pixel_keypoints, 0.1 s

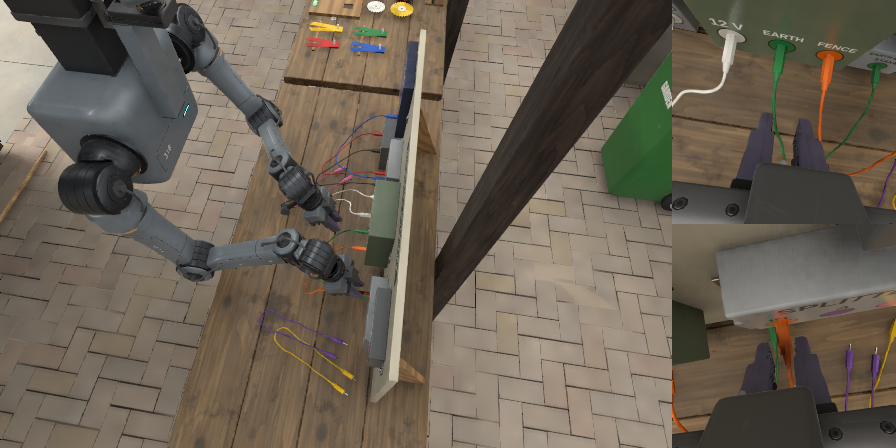R 57 177 1091, 49 48 72, -16 87 -47, 21. L -1 -2 1175, 49 48 72, -15 87 -47, 21. Base. Camera 1242, 0 -48 -88

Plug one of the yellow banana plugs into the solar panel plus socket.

R482567500506583501503604501 L477466500
